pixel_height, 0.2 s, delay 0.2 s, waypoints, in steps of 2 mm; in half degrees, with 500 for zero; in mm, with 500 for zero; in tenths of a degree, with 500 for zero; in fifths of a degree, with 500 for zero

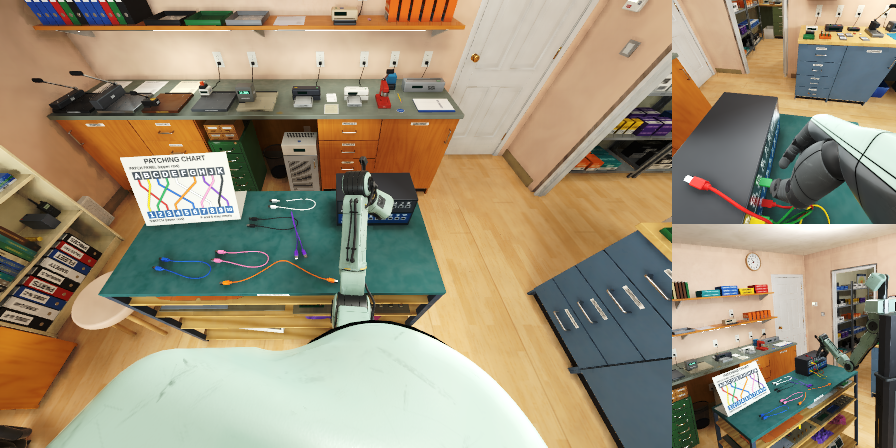R 134 631 581, -19 83 53, 94 31 -13, 9, tips 19 36 149, 21 76 150, 8 52 90, -13 48 80. Base. Head 30 52. Camera 1676, 0 79 62, 100 0 0

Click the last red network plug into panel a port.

R360183549512494465500t500500500i499500500m500500500r500500500 B500500500 E496500
